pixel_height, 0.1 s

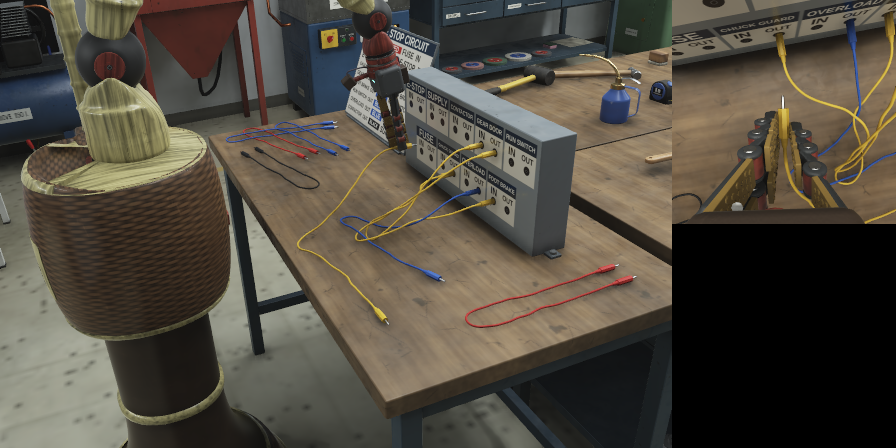R 106 547 1389, 18 98 4, 24 -1 -97, 11. Base. Camera 716, -3 47 88, 100 7 0

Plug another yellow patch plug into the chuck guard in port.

R401155119501488499490 B500500500
